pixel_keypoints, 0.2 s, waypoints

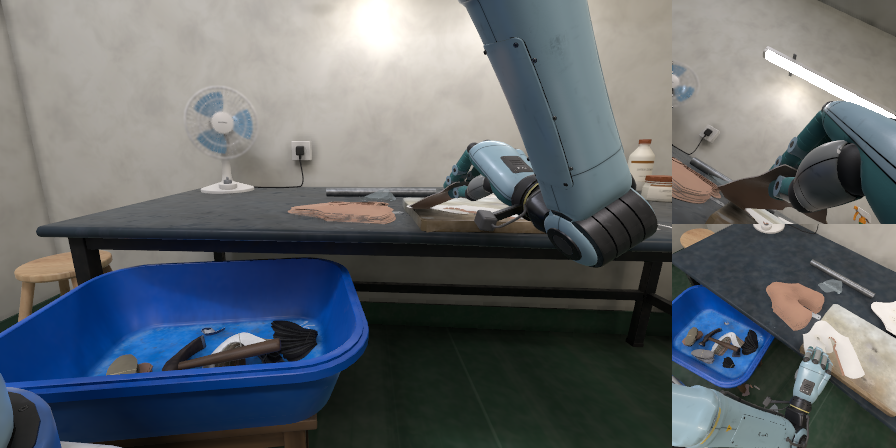R 224 -70 595, -16 21 96, -9 -98 20, 0, tips 17 49 149, 25 60 150, 4 61 149, -15 58 145, -33 60 130. Camera 865, -1 -97 -23

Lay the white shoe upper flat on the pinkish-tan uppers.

R631365639597417608594400610t507545476i497476489m501488493r500500500l500500500
